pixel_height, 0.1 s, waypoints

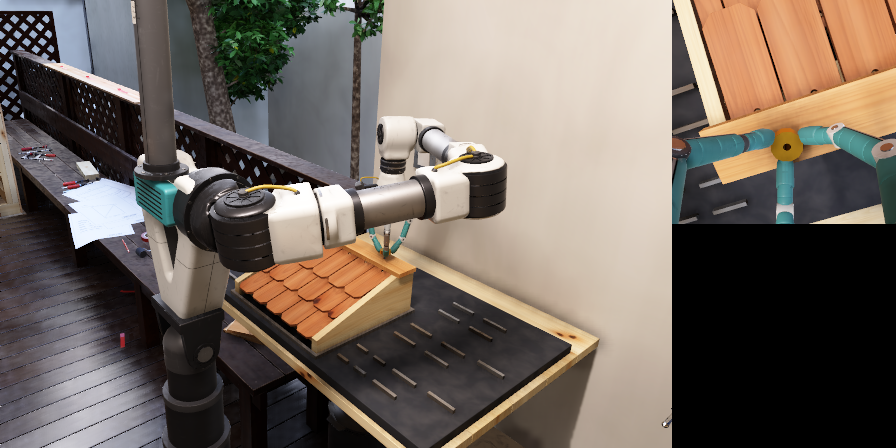R 144 584 1227, 0 100 0, 14 0 99, 21, tips 0 -15 200, 16 11 202, -14 9 201. Base. Camera 764, 1 39 92, 100 -3 0

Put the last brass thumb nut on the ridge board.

R385251173500501500486t500512496i484490494m514492495 B500500500
